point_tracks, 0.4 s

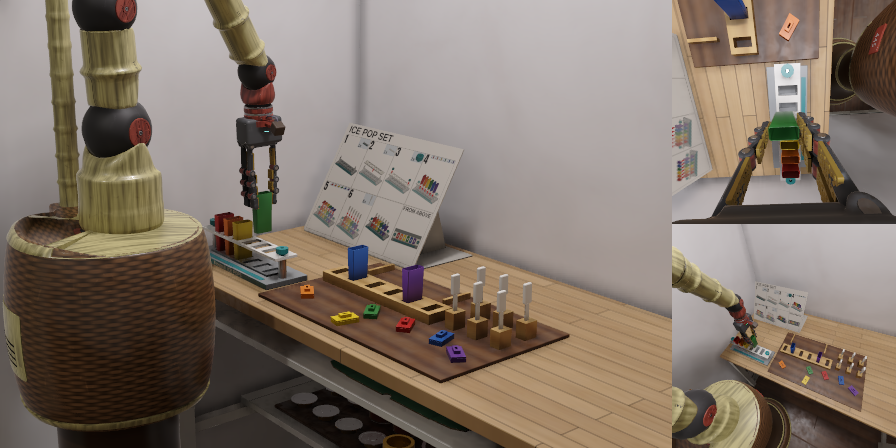R -165 -61 2344, 2 96 27, -80 18 -57, 42. Base. Camera 767, 0 -96 -28
0: (258.7, 142.4, 2.311)
1: (272.5, 193.2, 2.362)
2: (249.0, 197.8, 2.326)
base: (0.000, 0.000, 0.000)

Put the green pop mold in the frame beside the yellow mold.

0: (248.8, 147.5, 2.331)
1: (261.0, 198.0, 2.380)
2: (239.9, 202.0, 2.349)
